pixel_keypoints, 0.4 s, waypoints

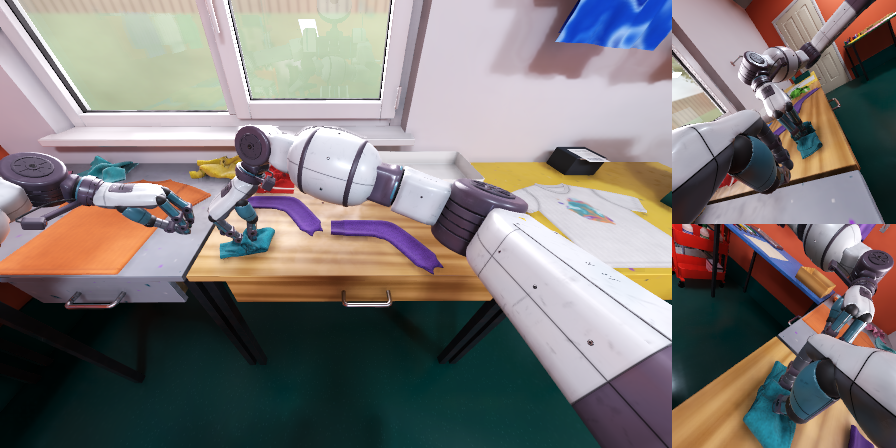R -247 34 600, 8 73 68, -96 25 -15, 3, tips 23 39 154, 29 63 155, 11 62 155. L -400 10 582, 34 61 71, -88 47 3, 0, tips 19 -52 152, 30 -64 155, 6 -65 154. Base. Head 0 42. Camera 1223, 0 -74 -67

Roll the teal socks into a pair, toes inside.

R385462490412513492406516496t503543482i499474487m496486492 L302456500t502499500i500502500m500500501 B500500500
